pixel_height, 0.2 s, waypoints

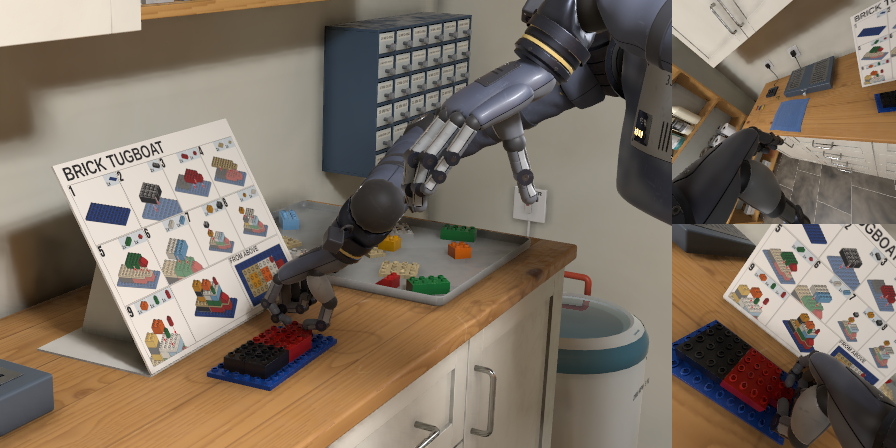R -41 571 1486, -2 100 -1, -91 -1 41, 7, tips 18 32 104, 18 65 105, 7 43 69, -10 40 62, -21 40 56. L 137 260 1056, 0 100 0, 98 0 20, 96, tips 15 12 123, 21 -106 124, 4 -106 125, -13 -107 122, -28 -104 102. Camera 589, 1 27 96, 100 -2 0

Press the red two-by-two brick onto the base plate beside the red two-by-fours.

R297322030501500497505t500495500i500502500m500500502r500500503l500500502 L466194329500500500500
